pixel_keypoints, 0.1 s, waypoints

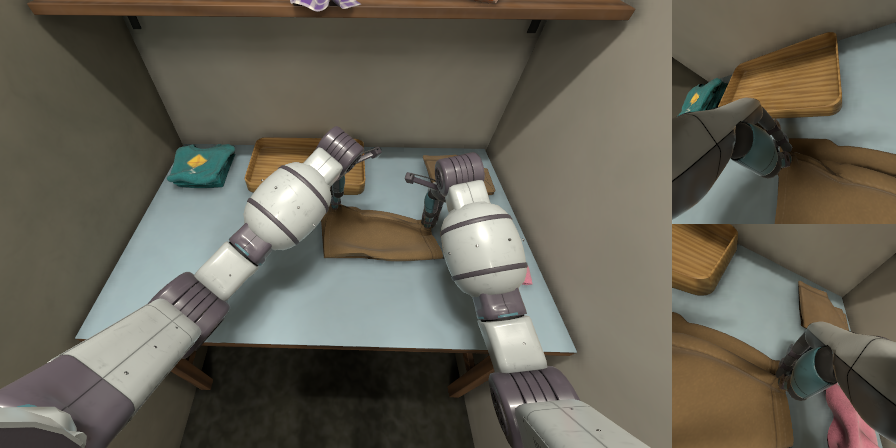R 268 -5 882, -8 78 62, 36 -56 75, 0, tips 21 55 150, 31 66 153, 6 67 153. L -9 -62 901, 10 75 65, 50 52 -69, 0, tips 23 -52 151, 30 -70 154, 6 -66 153. Base. Camera 1529, 0 -63 -78

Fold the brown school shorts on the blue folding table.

R602444500590500496590492504t503517493i498488495m500494497 L491416503499472499493465506t502482493i499516494m501504498 B500500500
